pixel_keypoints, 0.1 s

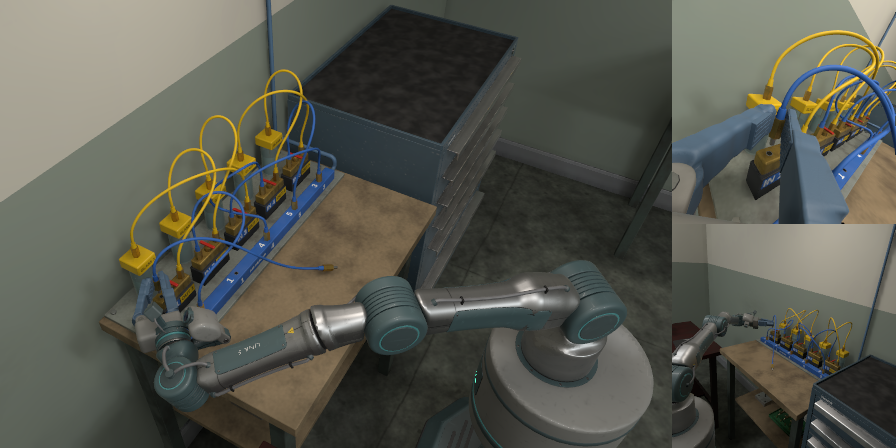R -353 114 1175, -36 -65 66, 93 -23 28, 12. Base. Camera 1051, 3 -71 -70

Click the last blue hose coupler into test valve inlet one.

R335650503317583504330579502 B500500500
